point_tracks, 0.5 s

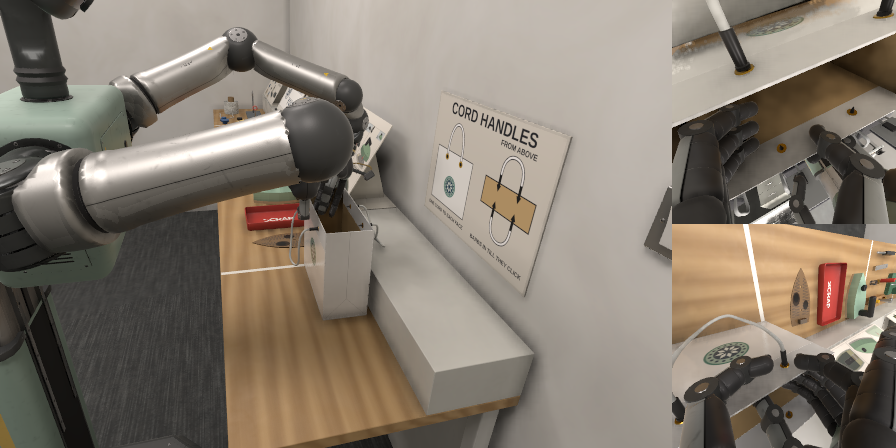R -91 -49 1046, -17 48 86, -18 -87 45, 20, tips 0 -20 129, 23 101 131, 0 18 130, -23 103 129. L -32 -41 1071, -32 95 5, -4 4 -100, 56, tips 0 38 145, 23 -36 146, 0 -36 147, -23 -35 147. Base. Camera 659, 4 -89 -45
0: (303.4, 175.7, 0.942)
1: (299.5, 210.4, 1.037)
2: (297.3, 196.7, 1.055)
3: (0.000, -0.020, 0.129)
4: (0.023, 0.101, 0.131)
5: (0.000, 0.018, 0.130)
6: (-0.023, 0.103, 0.129)
10: (337.8, 162.2, 1.066)
11: (321.6, 207.0, 1.033)
12: (323.5, 207.1, 1.109)
13: (0.000, 0.038, 0.145)
14: (0.023, -0.036, 0.146)
15: (0.000, -0.036, 0.147)
16: (-0.023, -0.035, 0.147)
base: (0.000, 0.000, 0.000)

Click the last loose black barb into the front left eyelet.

0: (301.7, 182.2, 0.964)
1: (298.1, 215.6, 1.058)
2: (296.0, 202.1, 1.076)
4: (0.023, 0.103, 0.129)
5: (0.000, 0.018, 0.131)
6: (-0.023, 0.102, 0.129)
10: (337.8, 162.2, 1.066)
11: (321.5, 207.0, 1.033)
12: (323.5, 207.1, 1.109)
